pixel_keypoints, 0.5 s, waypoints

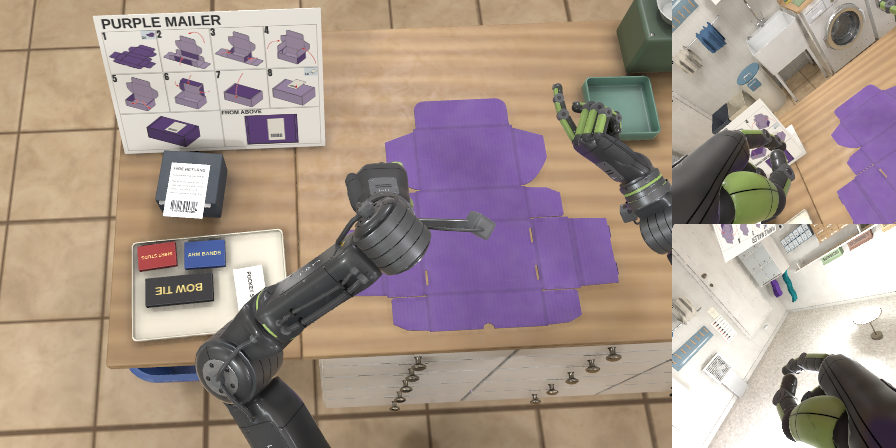R 395 -197 1090, 8 -100 5, -100 -8 -2, 0, tips 33 78 95, 29 110 121, 5 40 64, -10 38 59, -22 38 55. L 69 -12 999, 0 37 93, 4 93 -37, 0, tips 33 -78 94, 29 -110 121, 6 -40 64, -10 -38 59, -22 -38 55. Base. Camera 2286, 0 -37 -93

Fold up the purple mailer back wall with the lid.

R767437624758412706750401704t500501501i500500500m500500500r500500500l500500500 L557428500t501500501i500500500m500500500r500500500l501500500 B500500500
